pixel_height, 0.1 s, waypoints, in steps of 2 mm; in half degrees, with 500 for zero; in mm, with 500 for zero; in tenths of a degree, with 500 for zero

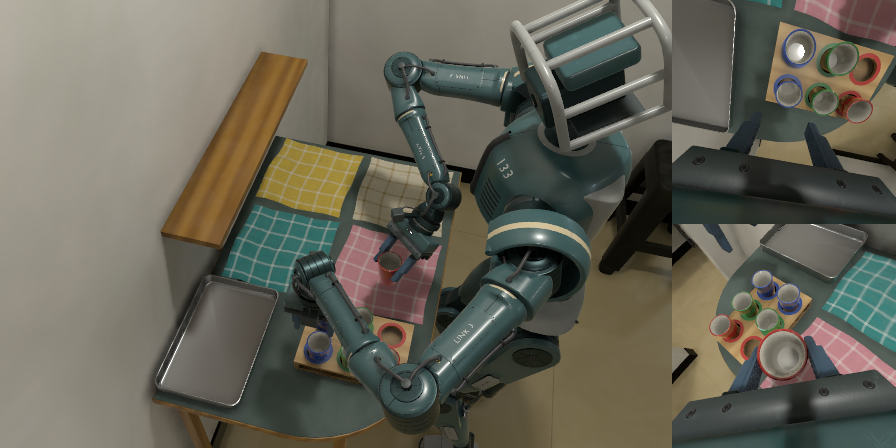R 142 1132 782, -53 77 -36, -56 -1 83, 55. L -22 1119 620, -1 100 0, 97 1 -24, 61. Base. Camera 2064, 2 78 62, 100 -2 0

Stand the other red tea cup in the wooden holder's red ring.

R393291461500499500496 L314325472501499500500 B500501500
